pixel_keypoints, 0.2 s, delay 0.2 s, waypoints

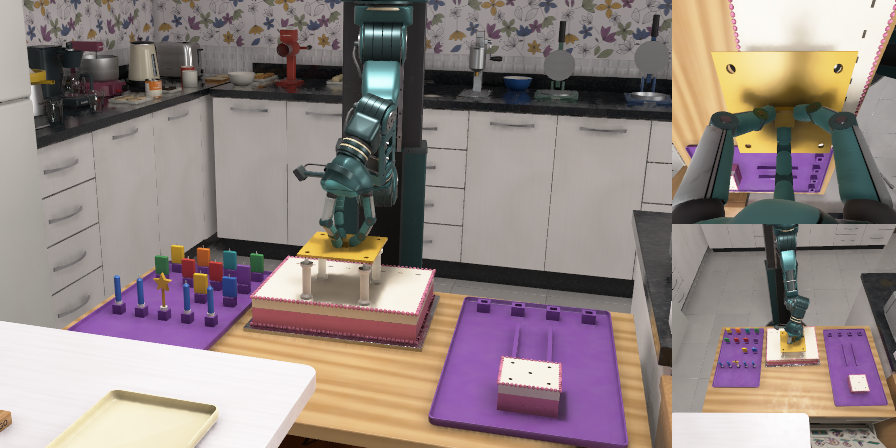R 17 28 1552, -3 96 29, 70 -19 69, 20, tips 0 -19 152, 18 10 152, -13 7 151. Base. Camera 653, 1 -96 -29

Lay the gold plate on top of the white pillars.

R509431502503524505512520498t501521488i476481483m520489487 B500500500
